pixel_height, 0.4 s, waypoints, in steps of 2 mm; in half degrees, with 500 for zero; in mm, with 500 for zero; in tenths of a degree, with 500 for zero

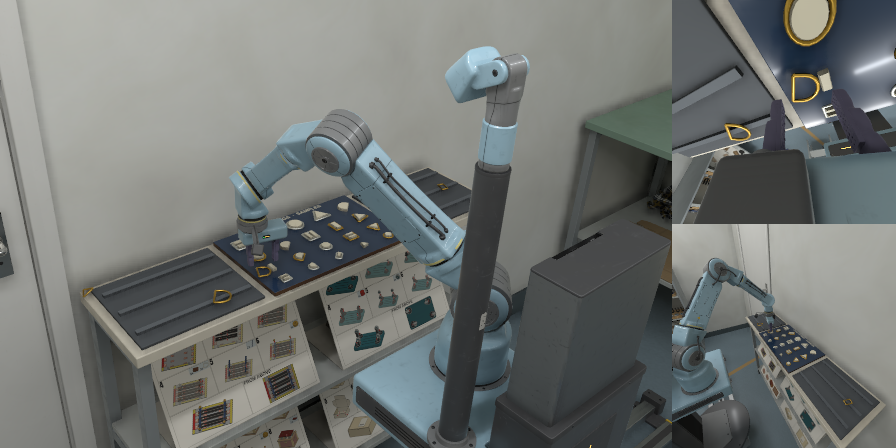R -159 956 1447, -1 100 0, 91 1 42, 48. Base. Camera 1847, 2 51 86, 100 -3 0

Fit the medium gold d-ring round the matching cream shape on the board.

R252256446500551500500
